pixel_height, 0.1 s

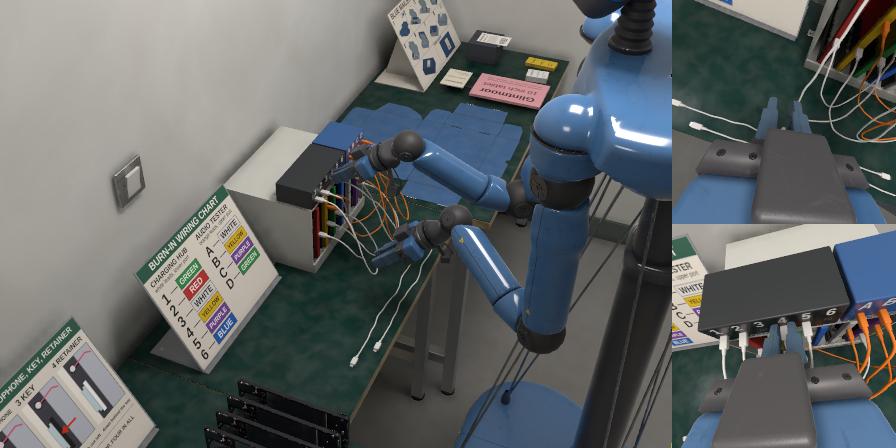R 0 1157 1672, -73 60 33, 41 0 91, 11. L 98 1267 1478, -75 64 17, 22 0 98, 20. Base. Camera 1395, 0 62 79, 100 1 0

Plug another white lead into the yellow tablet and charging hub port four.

R338174238500500501515 L379257128 B500500500
